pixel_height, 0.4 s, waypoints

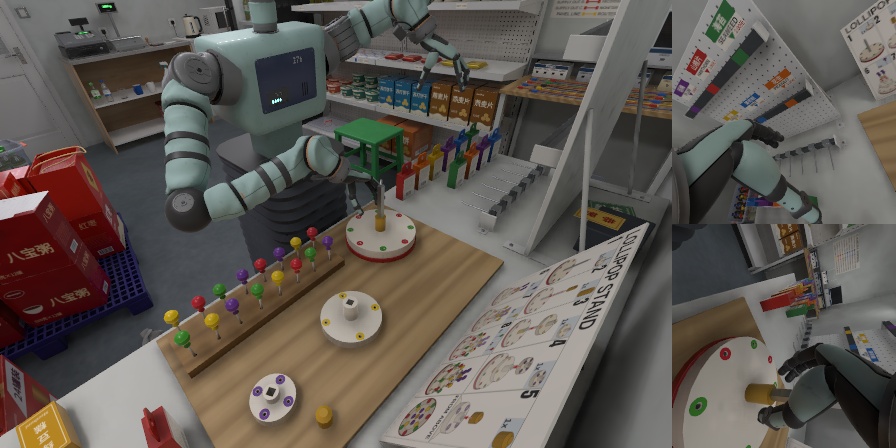R 52 463 677, 32 88 -35, 78 -3 63, 46, tips 13 10 105, 18 68 106, 3 69 105. L 235 220 804, 0 100 0, -96 0 28, 81, tips 13 10 103, 18 -89 104, 3 -90 105. Base. Camera 577, -4 61 79, 100 7 0

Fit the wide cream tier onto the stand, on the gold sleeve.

R350210139500500500500t500500500i500499500m500500500 L440086357 B500500500
